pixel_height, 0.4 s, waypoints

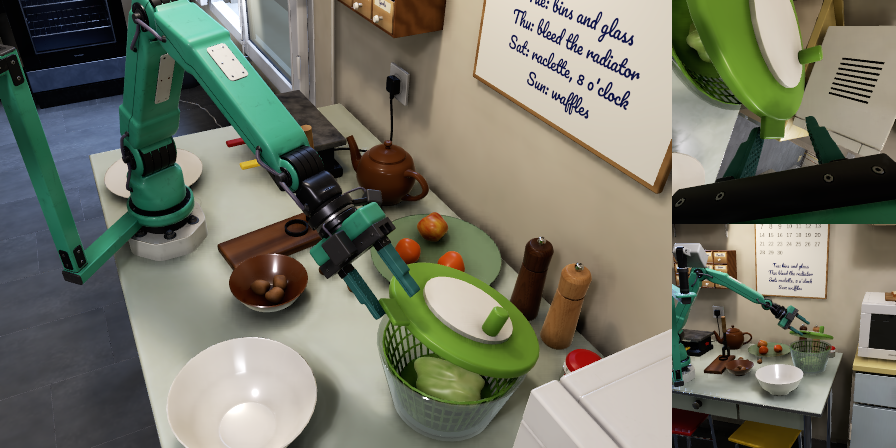R 77 566 574, 58 56 -59, 64 -76 -10, 55. Camera 821, 0 61 79, 100 0 0

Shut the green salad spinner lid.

R374340183518522483499
